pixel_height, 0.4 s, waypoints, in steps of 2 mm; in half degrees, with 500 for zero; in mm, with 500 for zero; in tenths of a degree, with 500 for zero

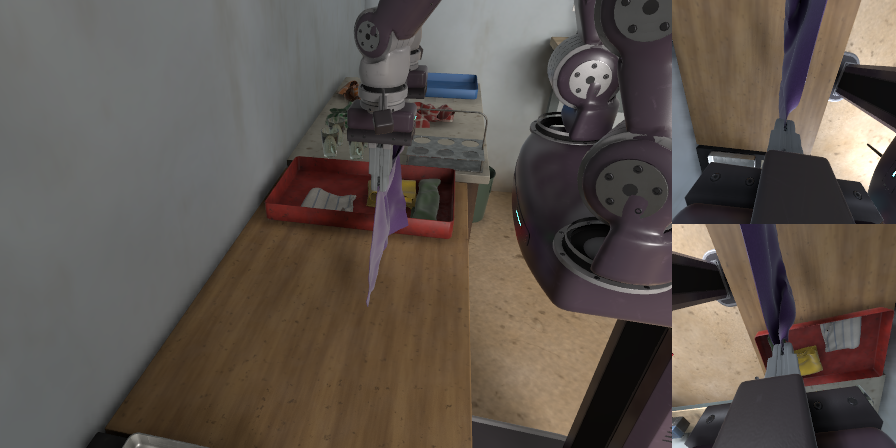R 119 355 874, 4 100 -1, -97 4 25, 3. L 65 353 664, 1 100 0, 97 -1 -26, 3. Base. Camera 1419, -1 55 84, 100 2 0

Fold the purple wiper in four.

R400132530500500499498 L381182532500500500497 B500500500
